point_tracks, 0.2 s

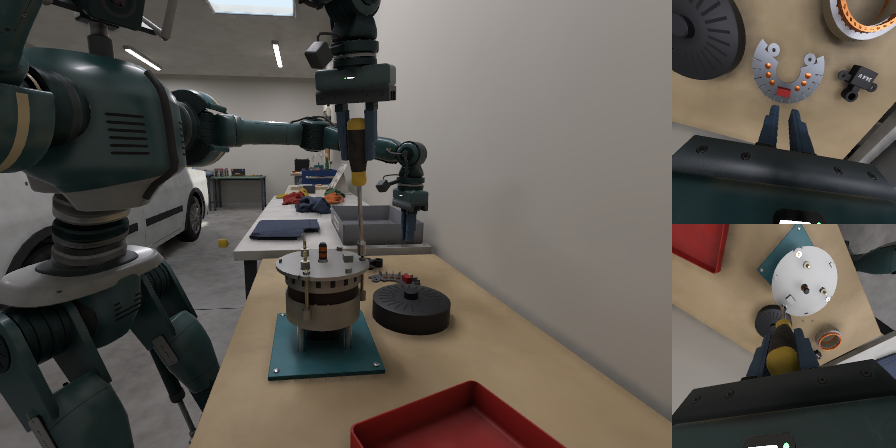R 35 -113 518, 6 93 35, -92 -8 37, 29. L 187 31 857, -1 98 19, -23 -19 95, 15. Base. Camera 327, 0 -98 -19
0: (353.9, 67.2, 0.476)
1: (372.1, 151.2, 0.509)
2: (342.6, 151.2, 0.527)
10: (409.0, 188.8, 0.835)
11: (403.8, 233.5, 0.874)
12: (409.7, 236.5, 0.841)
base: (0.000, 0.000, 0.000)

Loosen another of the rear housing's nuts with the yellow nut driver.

0: (354.3, 70.4, 0.477)
1: (363.4, 154.0, 0.515)
2: (351.3, 153.9, 0.523)
10: (409.1, 189.0, 0.835)
11: (403.9, 233.7, 0.875)
12: (409.8, 236.7, 0.841)
